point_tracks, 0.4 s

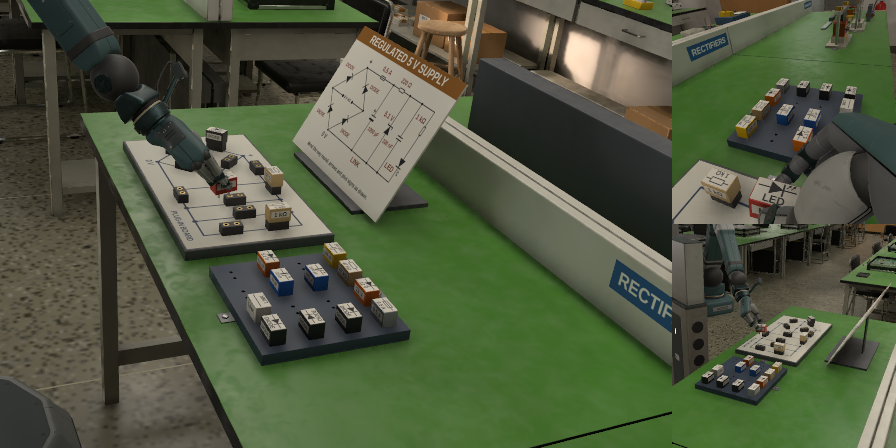R -192 -76 1410, 49 54 69, 46 51 -72, 7, tips 14 32 124, 15 64 125, 7 45 63. Base. Camera 664, 10 -89 -44
0: (176.8, 134.3, 1.328)
1: (218.0, 173.9, 1.420)
2: (223.8, 181.6, 1.400)
3: (0.014, 0.032, 0.124)
4: (0.015, 0.064, 0.125)
5: (0.007, 0.045, 0.063)
base: (0.000, 0.000, 0.000)

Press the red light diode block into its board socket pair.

0: (177.3, 137.3, 1.326)
1: (220.0, 177.4, 1.416)
2: (224.1, 183.1, 1.401)
3: (0.021, 0.070, 0.105)
4: (0.023, 0.026, 0.105)
base: (0.000, 0.000, -0.002)
